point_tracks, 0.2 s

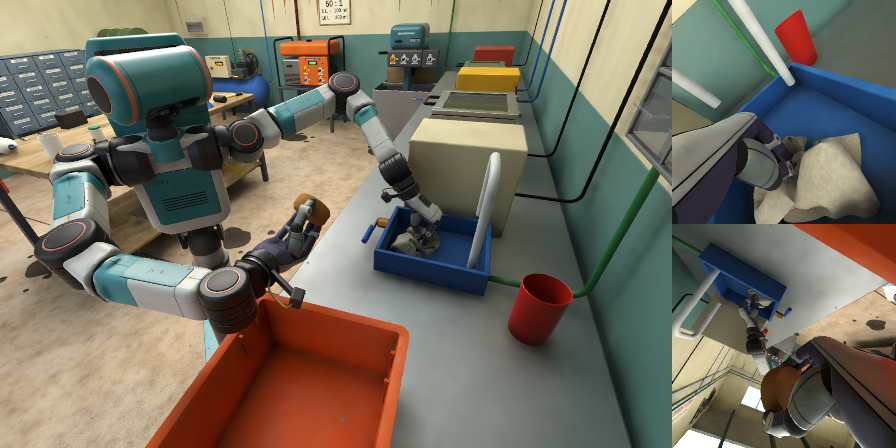R -40 -21 588, 44 -87 23, 13 31 94, 60, tips 14 11 122, 21 86 123, 4 86 123, -13 82 120, -28 82 106. L 252 46 914, 2 85 53, -88 -23 41, 0, tips 15 -41 123, 22 -53 121, 4 -47 123, -12 -47 120, -28 -49 106. Camera 596, -4 -83 -56
0: (282.7, 269.9, 0.561)
1: (309.3, 203.8, 0.550)
2: (317.6, 218.8, 0.626)
3: (0.014, 0.011, 0.122)
4: (0.021, 0.086, 0.123)
5: (0.004, 0.086, 0.123)
6: (-0.013, 0.082, 0.120)
7: (-0.028, 0.082, 0.106)
10: (427.7, 202.0, 0.851)
11: (418.8, 237.9, 0.918)
12: (425.7, 239.6, 0.910)
13: (0.015, -0.041, 0.123)
14: (0.022, -0.053, 0.121)
15: (0.004, -0.047, 0.123)
16: (-0.012, -0.047, 0.120)
17: (-0.028, -0.049, 0.106)

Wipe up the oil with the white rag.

0: (282.2, 270.2, 0.560)
1: (309.7, 205.7, 0.556)
2: (316.6, 217.9, 0.618)
3: (0.014, 0.033, 0.118)
4: (0.019, 0.074, 0.123)
5: (0.005, 0.075, 0.121)
6: (-0.012, 0.079, 0.120)
10: (420.7, 202.6, 0.854)
11: (412.2, 238.2, 0.922)
12: (419.1, 240.0, 0.913)
13: (0.023, -0.087, 0.088)
14: (0.019, -0.027, 0.106)
15: (0.006, -0.034, 0.114)
